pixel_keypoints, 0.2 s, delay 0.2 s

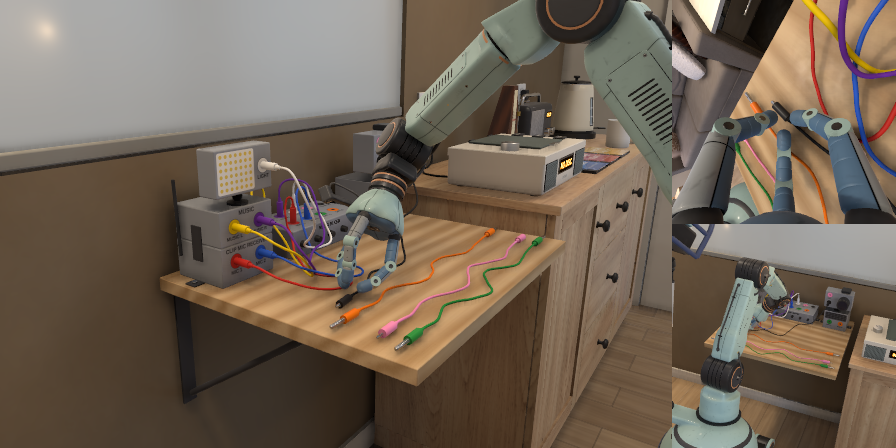R 25 85 851, -36 86 -36, 36 48 80, 18, tips 0 -17 147, 15 8 147, -15 8 147. Base. Camera 348, 0 -96 -28

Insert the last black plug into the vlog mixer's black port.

R537501501508595501516607497t500500500i500500500m500500500 B500500500
